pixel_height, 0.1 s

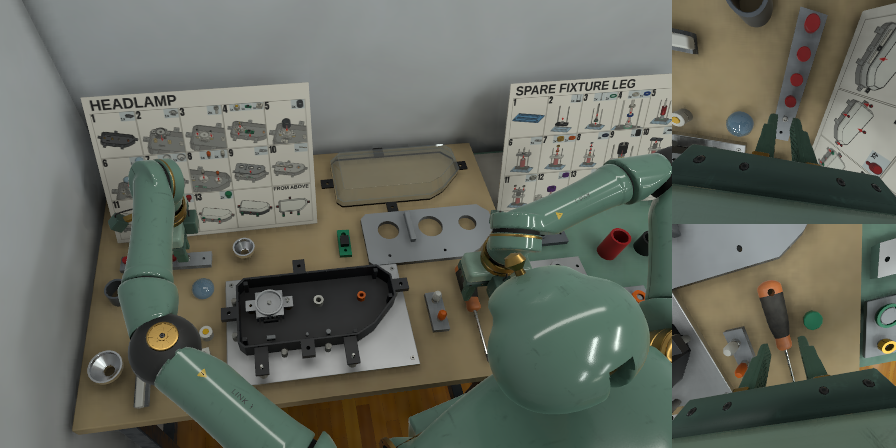R 308 849 441, 0 100 1, 99 0 12, 39. L -269 853 522, 0 100 0, -11 0 99, 19. Base. Camera 902, 3 82 57, 100 -4 0

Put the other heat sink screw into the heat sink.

R478291053 L184253034500500500500
